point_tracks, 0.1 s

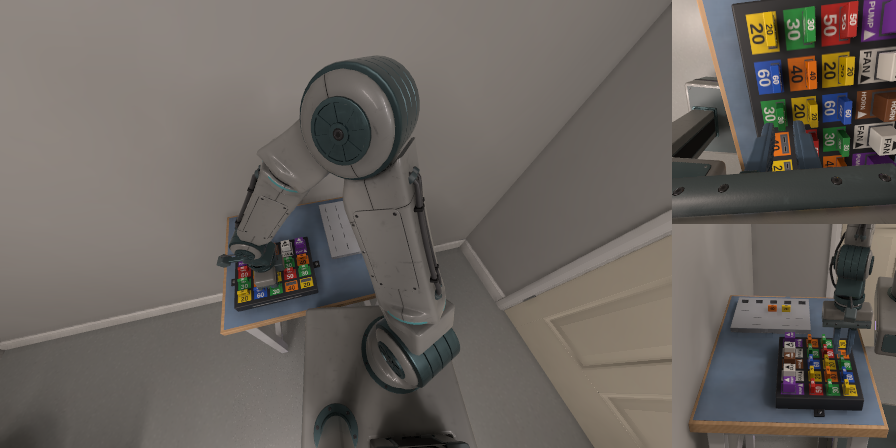R -181 163 655, 0 58 81, -22 -79 57, 20. Camera 710, 0 -59 -81
0: (262.3, 260.2, 0.558)
1: (273.4, 285.0, 0.644)
2: (272.6, 272.3, 0.667)

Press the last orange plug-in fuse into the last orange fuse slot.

0: (278.3, 244.1, 0.572)
1: (285.9, 271.0, 0.657)
2: (287.0, 258.8, 0.681)
